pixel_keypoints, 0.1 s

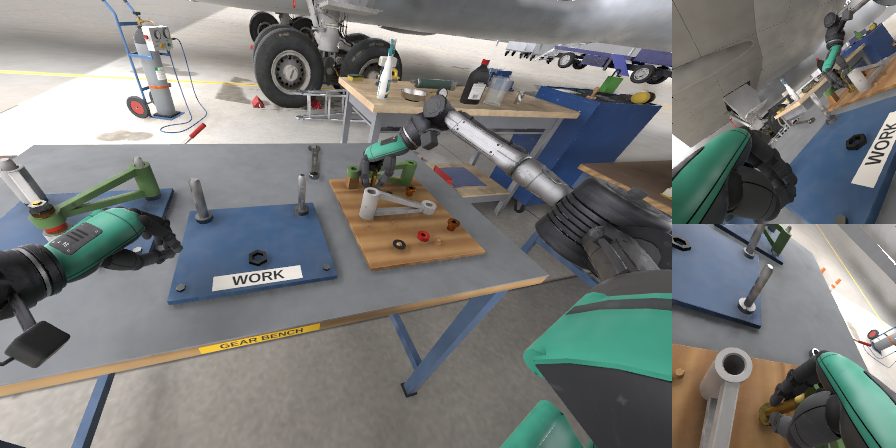R 94 -99 654, -11 76 64, -97 -23 12, 4, tips 15 35 124, 24 54 125, 7 55 125, -10 40 65, -21 39 59. L -266 40 404, 14 28 95, -38 90 -21, 0, tips 15 -41 123, 21 -51 125, 4 -50 125, -12 -51 122, -27 -53 110. Base. Head -31 30. Camera 373, 11 -76 -64

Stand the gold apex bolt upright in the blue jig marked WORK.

R545375499539442500532440499t501511496i498496499m499494497r500500497l501500498 L255508499t501497499i500502499m500500500r500500500l500500500 B500500500
